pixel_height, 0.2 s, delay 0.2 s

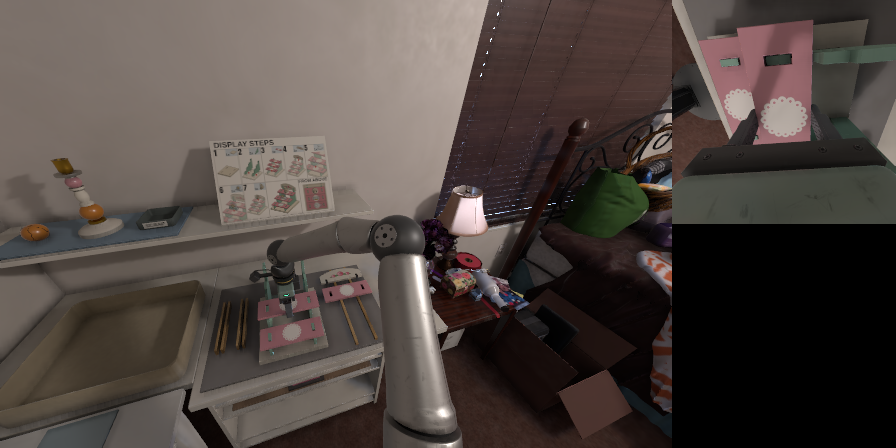R -163 626 522, 0 100 1, -27 -1 96, 69. Camera 744, 0 51 86, 100 0 0

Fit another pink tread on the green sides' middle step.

R288306106500500500490
